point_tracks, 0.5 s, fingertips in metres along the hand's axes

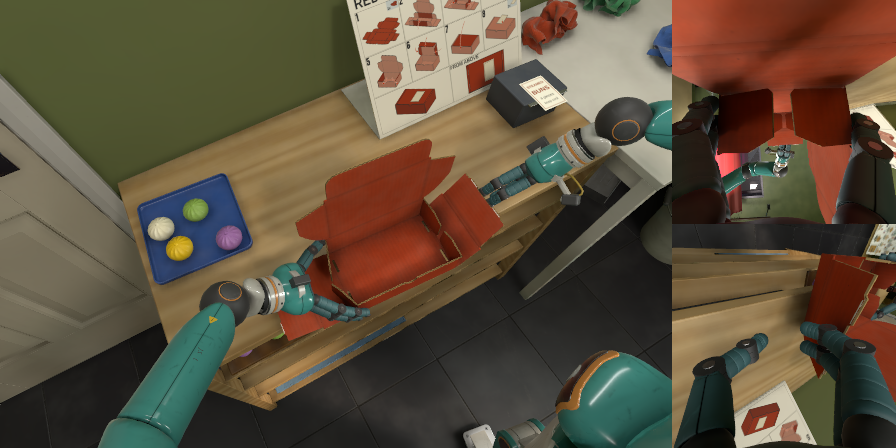R 300 -53 764, -59 44 68, -69 18 -71, 35, tips 0 -26 146, 12 26 147, -12 25 147. L 12 98 741, 76 -10 64, -39 -86 33, 126, tips 0 80 143, 12 -76 145, -12 -77 145. Base. Camera 1531, -5 -48 -88
0: (550.3, 161.6, 0.682)
1: (496.5, 193.9, 0.783)
2: (484.9, 197.6, 0.745)
3 thumb: (0.000, -0.026, 0.146)
4 index: (0.012, 0.026, 0.147)
5 middle: (-0.012, 0.025, 0.147)
10: (288.0, 288.8, 0.664)
11: (326.6, 241.5, 0.766)
12: (357.7, 312.2, 0.717)
13 thumb: (0.000, 0.080, 0.143)
14 index: (0.012, -0.076, 0.145)
15 middle: (-0.012, -0.077, 0.145)
base: (0.000, 0.000, 0.000)

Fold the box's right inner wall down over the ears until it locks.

0: (525.1, 169.5, 0.652)
1: (471.1, 204.2, 0.748)
2: (458.6, 206.7, 0.709)
3 thumb: (0.000, -0.025, 0.146)
4 index: (0.012, 0.025, 0.147)
10: (288.2, 289.1, 0.665)
11: (326.8, 241.8, 0.766)
12: (357.8, 312.3, 0.718)
13 thumb: (0.000, 0.077, 0.145)
14 index: (0.012, -0.074, 0.146)
15 middle: (-0.012, -0.074, 0.146)
